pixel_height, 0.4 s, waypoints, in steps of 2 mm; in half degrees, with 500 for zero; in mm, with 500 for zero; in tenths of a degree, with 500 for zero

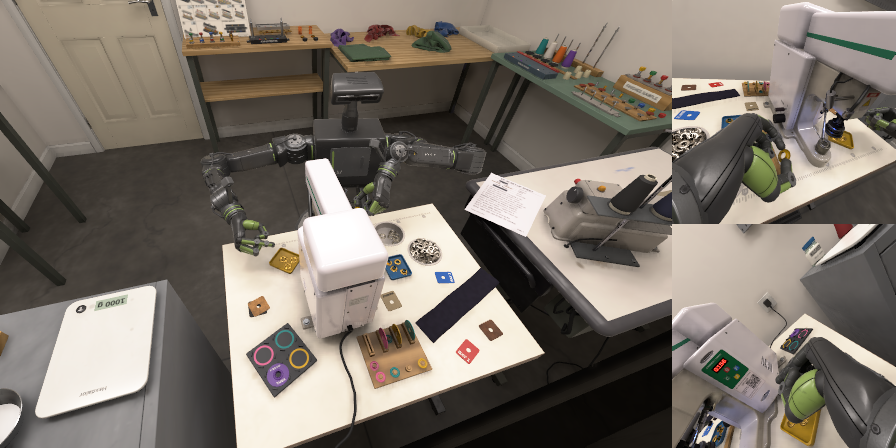R -154 659 529, 95 18 -26, -26 1 -96, 0, tips 21 44 80, 17 48 125, 6 44 74, -10 40 66, -22 39 60. L 92 660 672, -71 67 -21, -25 5 97, 6, tips 18 -31 107, 19 -61 108, 6 -44 68, -10 -41 61, -21 -40 55. Base. Camera 1515, 3 73 68, 100 -4 0

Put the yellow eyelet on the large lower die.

R269244428500500500500t500500500i500500500m500500501r500500500l500500500 L335221416501495507498t501499499i500501499m500500500r500500500l500500500 B500500500
